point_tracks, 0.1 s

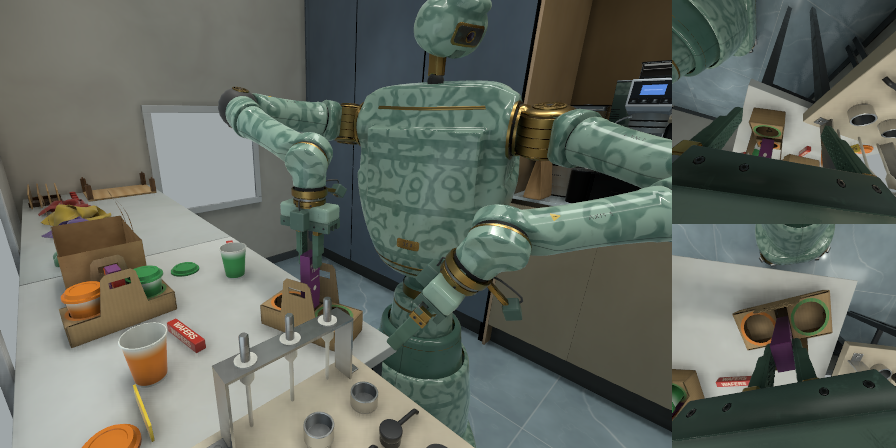R -53 74 701, -2 95 32, 87 17 -46, 23. L 128 166 571, -43 70 56, -59 25 -77, 110. Base. Camera 456, 1 -95 -32
0: (308.6, 202.5, 0.663)
1: (300.4, 256.6, 0.711)
2: (318.1, 261.2, 0.691)
10: (456.7, 277.9, 0.504)
11: (393.5, 341.5, 0.522)
12: (426.3, 305.1, 0.621)
base: (0.000, 0.000, 0.000)

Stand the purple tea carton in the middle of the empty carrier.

0: (308.8, 205.7, 0.665)
1: (301.0, 259.4, 0.713)
2: (317.7, 263.9, 0.694)
10: (456.8, 277.9, 0.504)
11: (393.6, 341.5, 0.522)
12: (426.3, 305.1, 0.621)
